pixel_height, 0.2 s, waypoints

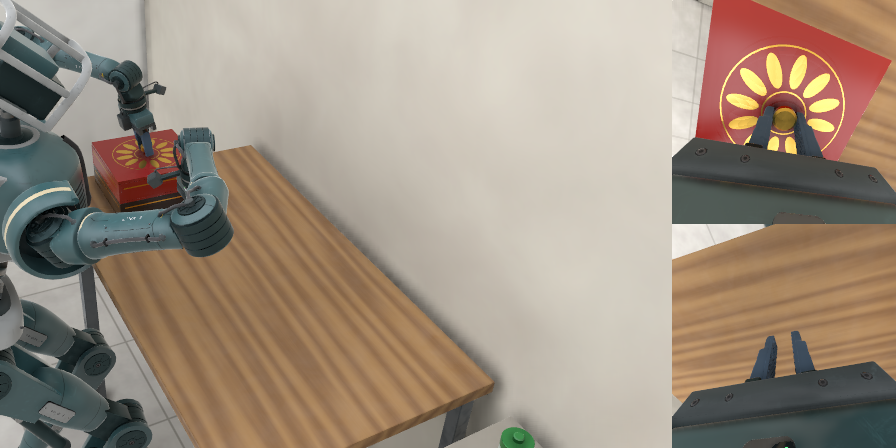R -210 927 1351, 0 100 1, -51 -1 86, 22. L -406 965 1763, 16 98 11, 59 0 -80, 29. Base. Camera 1103, 5 55 84, 100 -9 0

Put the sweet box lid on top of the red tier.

R197229175499500502500 L145148134500501500471 B500500500
